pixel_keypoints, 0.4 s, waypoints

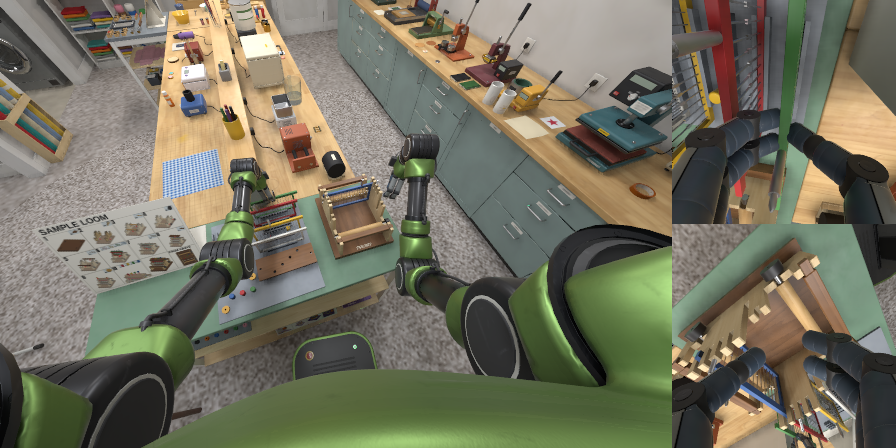R 195 -123 818, -21 59 78, -20 75 -63, 30, tips 0 -24 146, 12 23 147, -12 23 147. L -286 -114 975, 19 55 81, -34 -74 58, 1, tips 0 10 144, 12 -9 146, -12 -9 146. Base. Camera 899, 0 -52 -85

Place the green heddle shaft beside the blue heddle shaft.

R566409500552443496552453504t500500500i500500500m500500500 L424405412437438417438441423t500471482i500524488m500526486 B500500500
